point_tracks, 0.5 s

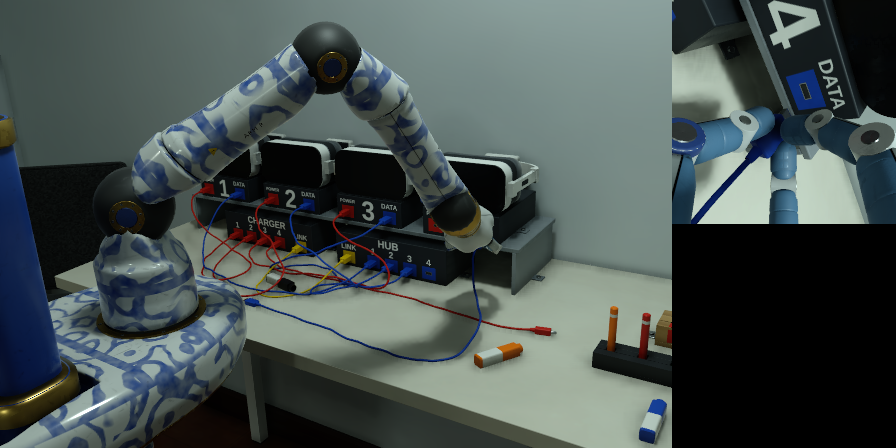R 273 26 1332, 35 20 92, 87 -44 -23, 10, tips 0 -16 146, 6 3 142, -15 8 146. Base. Camera 612, -6 -94 -33
0: (466.0, 224.0, 1.222)
1: (469.6, 240.1, 1.335)
2: (484.0, 233.2, 1.328)
3: (0.000, -0.016, 0.146)
4: (0.006, 0.003, 0.142)
5: (-0.015, 0.008, 0.146)
base: (0.000, 0.000, 0.000)

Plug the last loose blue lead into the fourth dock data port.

0: (469.4, 219.1, 1.234)
1: (472.8, 235.1, 1.347)
2: (482.2, 230.6, 1.344)
3: (0.000, -0.010, 0.143)
4: (0.006, 0.004, 0.143)
5: (-0.010, 0.000, 0.142)
